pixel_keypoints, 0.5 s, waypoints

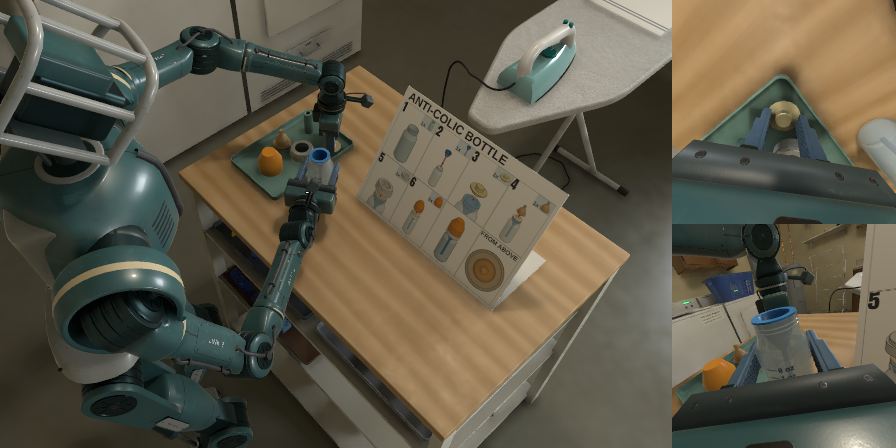R -34 -136 1475, 24 -77 59, 97 19 -15, 60. L -10 -209 1613, -1 60 80, -15 79 -60, 36. Base. Camera 1185, 0 -61 -80

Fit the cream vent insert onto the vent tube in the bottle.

R471470500470407500499415501 L495325501494384505496370497 B500500500
